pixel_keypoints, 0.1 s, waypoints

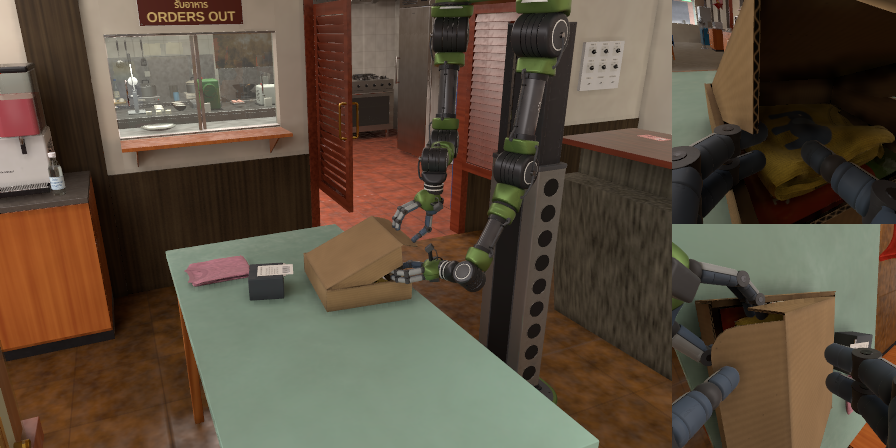R 217 22 1665, -59 80 6, -74 -51 -45, 63, tips 0 -42 145, 12 38 147, -12 38 146. L 187 148 1683, -97 8 25, 21 -33 92, 24, tips 0 21 145, 12 -20 147, -12 -20 146. Base. Camera 805, -2 -94 -34

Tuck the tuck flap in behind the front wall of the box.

R591469503577526504558503501t500495501i500500500m500500500 L597566500559564502557575497t500500500i500500499m500500501 B500500500
